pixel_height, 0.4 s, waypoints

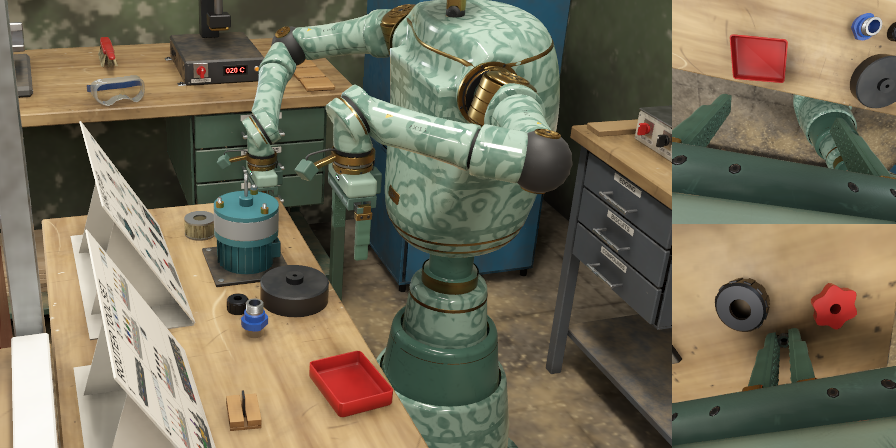R -135 967 1976, 0 100 0, -30 0 96, 12. L 48 716 1397, 0 100 0, -29 0 96, 110. Base. Camera 979, 2 45 90, 100 -4 0

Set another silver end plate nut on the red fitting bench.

R261214013500500500511 L348234264500500500500 B500500500
